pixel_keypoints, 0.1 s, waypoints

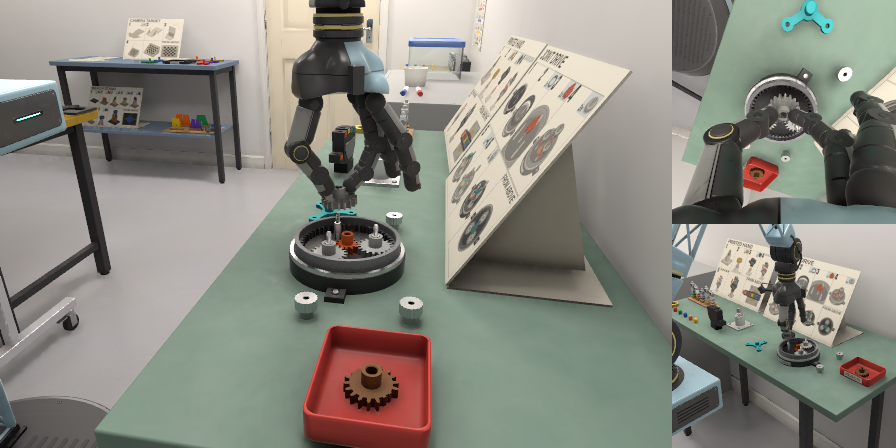R 4 -60 645, 1 91 41, 94 -15 31, 12, tips 0 -20 175, 30 95 176, 0 16 177, -30 94 176. Camera 313, 1 -92 -40

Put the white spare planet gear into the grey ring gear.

R502295500495433502509431497t500510496i500500500m500486494r500501500
